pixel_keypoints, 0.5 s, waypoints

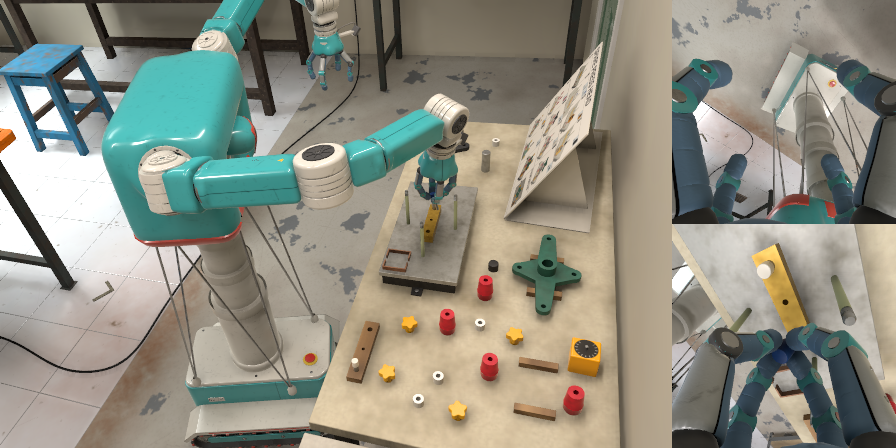R 215 -64 1309, 1 68 73, 7 73 -68, 9, tips 0 -11 122, 11 0 123, 0 11 122, -11 0 123. L -13 -406 1636, 11 75 66, 94 14 -32, 95, tips 0 54 123, 54 0 123, 0 -54 123, -54 0 123. Base. Camera 983, -13 -74 -66

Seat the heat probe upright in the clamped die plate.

R605409487595446499592457508t500509495i483500490m500486492r516500491 L489217500515281499474277501t500500500i500500500m500500500r500500500 B500500500
